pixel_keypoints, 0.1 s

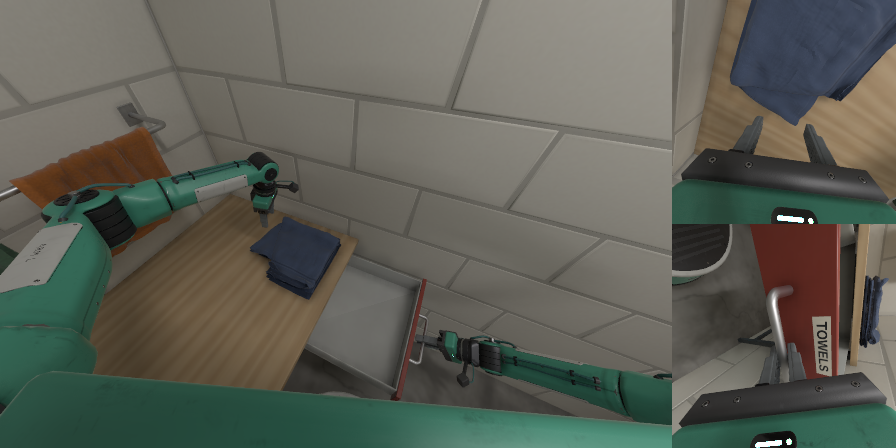R 291 400 782, -76 9 64, -48 -74 -47, 12. L -243 -24 810, -15 67 73, -10 72 -68, 60. Base. Camera 1554, 0 -68 -73

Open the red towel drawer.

R624688492586676489584671496 L429450499427502495435475504 B500500500
